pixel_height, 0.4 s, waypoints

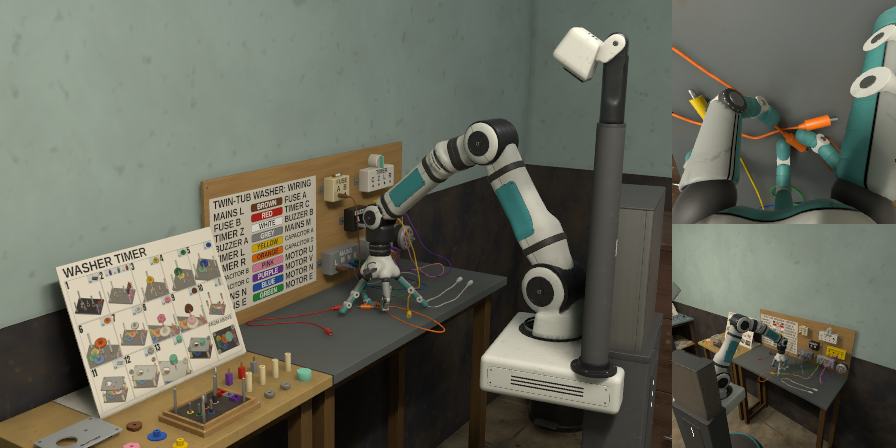R 118 720 2125, 1 100 -7, -25 7 97, 28, tips 0 -22 132, 113 -36 129, 13 18 133, -14 18 133, -113 -37 129. Base. Camera 721, 0 22 97, 100 0 0

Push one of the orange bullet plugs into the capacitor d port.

R379308002500500500490t500504497i492502507m497496497r504496497l508503507 B500500500
